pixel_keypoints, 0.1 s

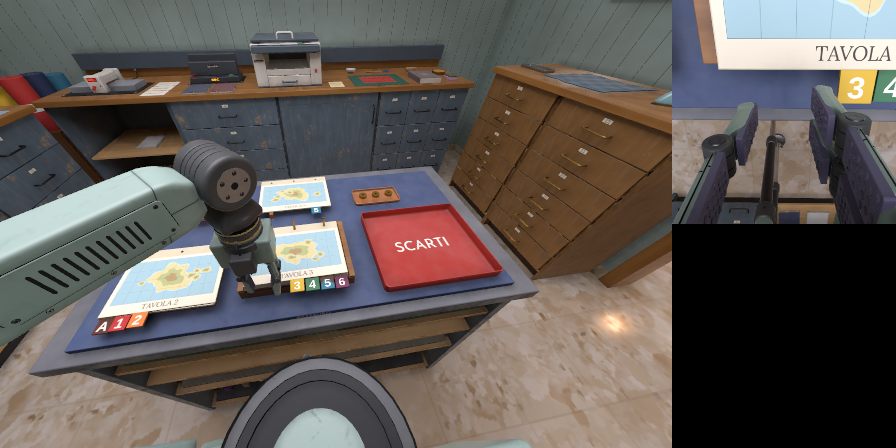R -144 115 442, -1 71 71, 99 -11 12, 39. Base. Camera 1350, 0 -71 -71

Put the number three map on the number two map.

R438523524436584521463579519
